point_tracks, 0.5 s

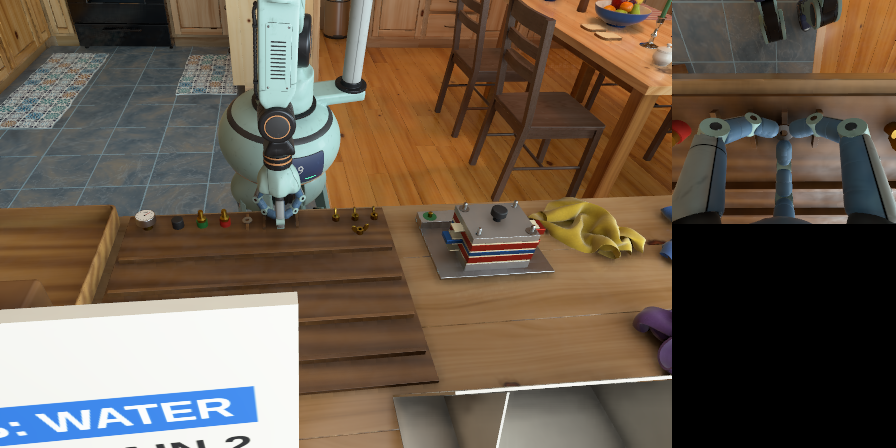R -127 -10 1058, -4 77 63, 92 28 -28, 16, tips 0 -16 132, 13 8 133, -15 8 132. Base. Camera 681, 5 -77 -63
0: (277.5, 174.4, 0.982)
1: (272.3, 216.5, 1.063)
2: (286.3, 220.9, 1.053)
3: (0.000, -0.016, 0.132)
4: (0.013, 0.008, 0.133)
5: (-0.015, 0.008, 0.132)
base: (0.000, 0.000, 0.000)

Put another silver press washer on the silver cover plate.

0: (278.7, 168.5, 0.972)
1: (276.3, 212.4, 1.051)
2: (284.5, 214.9, 1.045)
3: (0.000, -0.013, 0.130)
4: (0.010, 0.005, 0.130)
5: (-0.012, 0.006, 0.130)
